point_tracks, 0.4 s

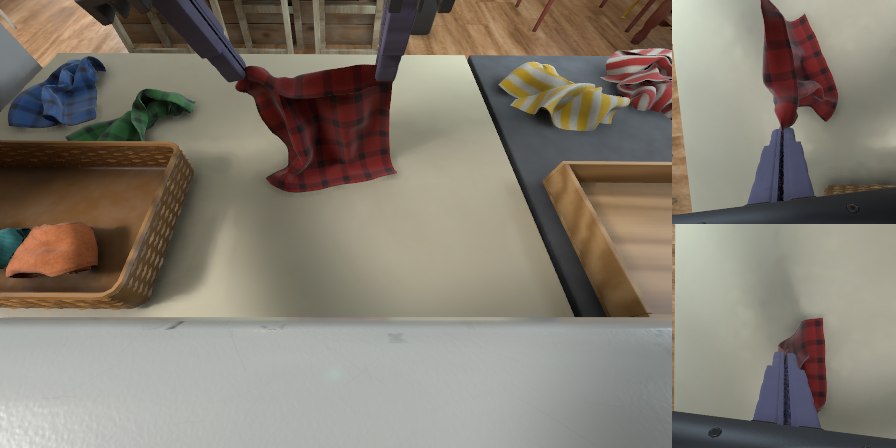R 62 -193 327, 0 21 98, -1 98 -21, 2. L -128 -193 328, 25 20 94, 0 98 -21, 2. Base. Head 0 60. Camera 1145, 0 -50 -87
0: (413.8, -56.3, 0.209)
1: (385.3, 57.0, 0.329)
2: (385.9, 72.7, 0.324)
10: (137.0, -49.0, 0.214)
11: (229.7, 72.8, 0.326)
12: (231.2, 57.6, 0.330)
base: (0.000, 0.000, 0.000)
head: (0.000, 1.046)

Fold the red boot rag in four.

0: (396.3, -11.7, 0.270)
1: (377.4, 70.7, 0.389)
2: (377.8, 82.6, 0.385)
10: (180.4, -7.1, 0.275)
11: (246.3, 82.7, 0.386)
12: (247.2, 70.8, 0.390)
